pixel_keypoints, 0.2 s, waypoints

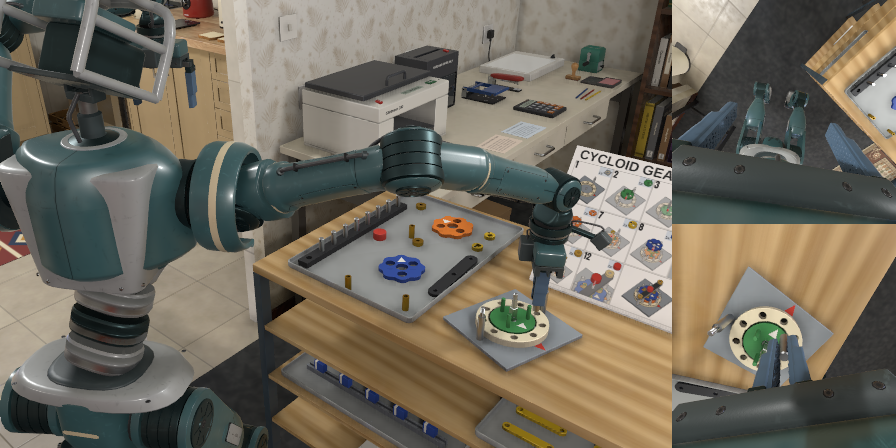R 361 128 1168, 0 88 47, -17 46 -87, 11. L -353 -256 1350, 1 88 47, 98 8 -17, 110. Base. Camera 780, -1 -88 -47

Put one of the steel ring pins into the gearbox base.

R708539512698620507700630515 L321226500 B500500500
